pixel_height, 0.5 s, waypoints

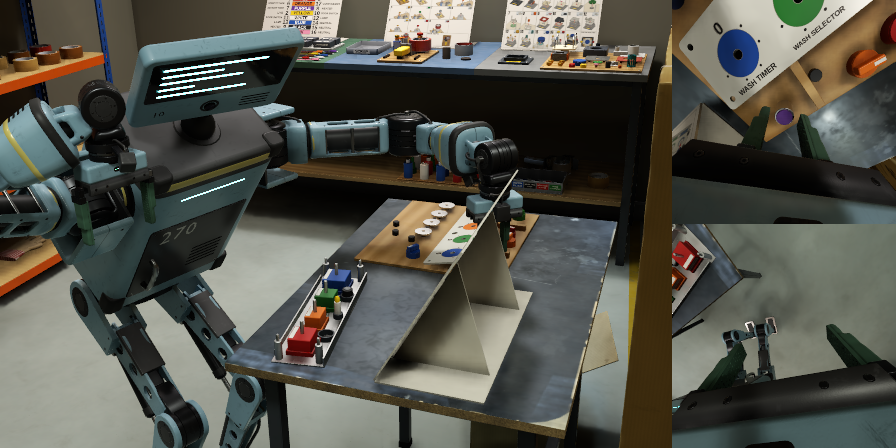R -383 498 1268, 0 100 0, -68 0 -74, 110. L 314 726 1638, 0 100 1, 96 0 26, 38. Base. Camera 776, -1 37 93, 100 4 0

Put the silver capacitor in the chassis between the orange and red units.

L492251039500500500500 B500500500
